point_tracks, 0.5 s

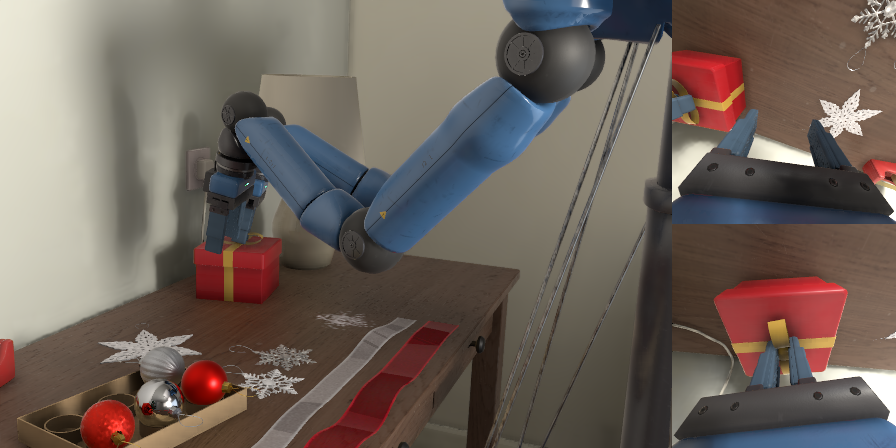R -190 22 1559, -25 94 21, -5 21 -98, 18. L -196 24 1360, -21 91 35, -24 30 -92, 71. Camera 468, 3 -98 -21
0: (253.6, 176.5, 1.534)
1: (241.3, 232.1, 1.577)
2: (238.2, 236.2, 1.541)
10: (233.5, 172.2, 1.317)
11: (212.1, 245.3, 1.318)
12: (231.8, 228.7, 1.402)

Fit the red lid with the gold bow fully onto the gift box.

0: (252.9, 175.9, 1.534)
1: (241.7, 230.9, 1.585)
2: (237.3, 236.6, 1.533)
10: (232.3, 172.9, 1.319)
11: (211.0, 246.0, 1.319)
12: (230.8, 229.4, 1.403)
